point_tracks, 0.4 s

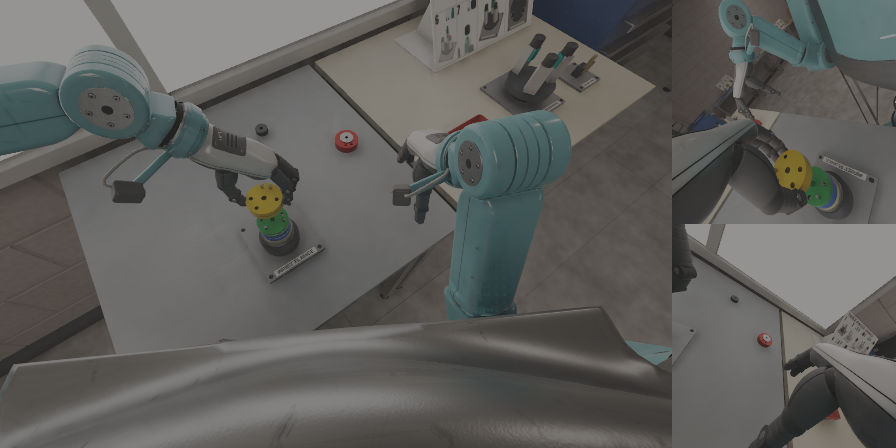R 125 -64 474, 0 45 89, -9 -89 45, 96, tips 15 -12 123, 21 106 124, 4 106 125. L -116 -42 456, 0 45 89, -99 13 -6, 50, tips 15 -15 124, 21 -82 125, 4 -80 125. Base. Camera 1357, 0 -44 -90
0: (433.4, 130.3, 0.367)
1: (419.0, 215.0, 0.448)
2: (404.0, 156.4, 0.500)
3: (0.015, -0.012, 0.123)
4: (0.021, 0.106, 0.124)
5: (0.004, 0.106, 0.125)
10: (239.2, 144.2, 0.349)
11: (239.5, 199.5, 0.454)
12: (284.2, 194.0, 0.459)
13: (0.015, -0.015, 0.124)
14: (0.021, -0.082, 0.125)
15: (0.004, -0.080, 0.125)
base: (0.000, 0.000, 0.000)

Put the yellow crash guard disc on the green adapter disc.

10: (241.2, 148.4, 0.357)
11: (245.8, 201.2, 0.462)
12: (280.3, 197.0, 0.466)
13: (0.017, -0.039, 0.119)
14: (0.021, -0.065, 0.123)
15: (0.004, -0.072, 0.124)
